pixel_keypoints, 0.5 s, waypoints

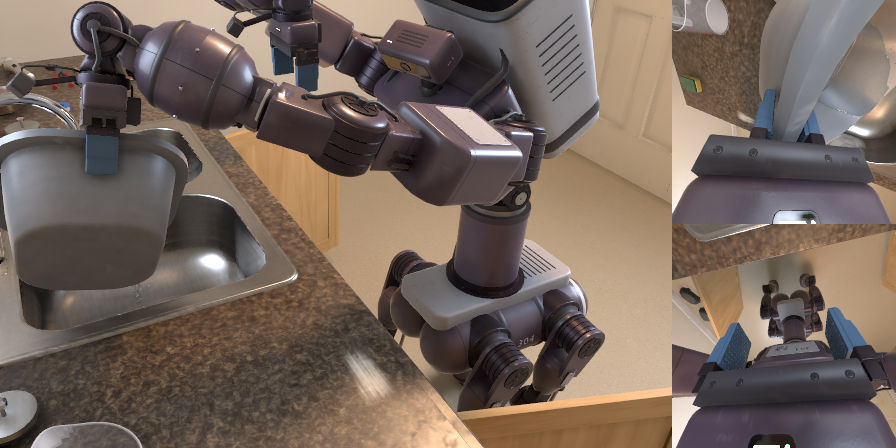R -74 -266 1154, 0 85 53, -44 -48 76, 94. L -316 -79 863, -6 99 8, -40 -10 91, 23. Camera 671, 0 -85 -53

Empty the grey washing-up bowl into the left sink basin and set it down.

R457176500 L269267509264400494266400518
